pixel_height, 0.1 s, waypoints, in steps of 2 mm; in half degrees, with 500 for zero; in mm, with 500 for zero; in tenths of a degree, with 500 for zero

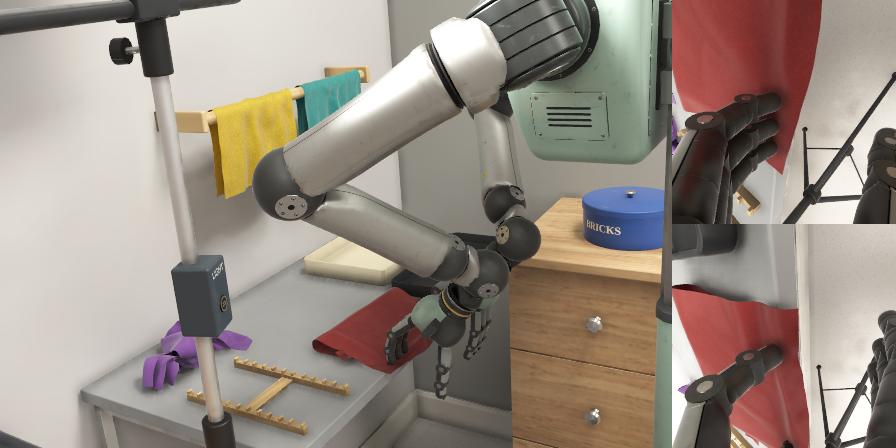R 148 627 1297, -55 76 35, 63 65 -42, 72, tips 0 -10 143, 23 81 144, 0 80 144, -23 80 144. L 62 626 1155, -55 76 35, 64 65 -40, 80, tips 0 86 140, 23 -11 147, 0 -12 147, -23 -12 147. Base. Camera 1393, -3 31 95, 100 9 0

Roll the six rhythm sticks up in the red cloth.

R443317383500500500483t500511495i500499500m500500500r500499500 L405357383500500500498t500500500i500501500m500502500r500502500 B499500500
